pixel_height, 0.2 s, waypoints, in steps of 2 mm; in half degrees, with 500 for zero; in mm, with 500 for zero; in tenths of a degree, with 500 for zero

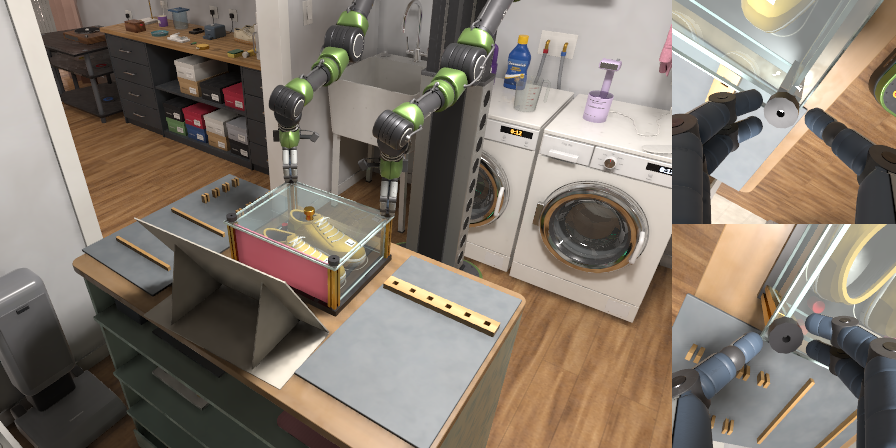R -131 715 1342, 1 99 -17, 5 -17 -98, 33, tips 0 -25 145, 12 25 147, -12 24 147. L 139 714 1159, -3 99 -17, 15 17 97, 32, tips 0 25 145, 12 -25 146, -12 -24 146. Base. Camera 1748, 0 55 83, 100 0 0

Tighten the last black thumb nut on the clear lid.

R290174517500500500501t500501500i500499500m500500500 L387206517500500500501t500499500i500501500m500500500 B500500500
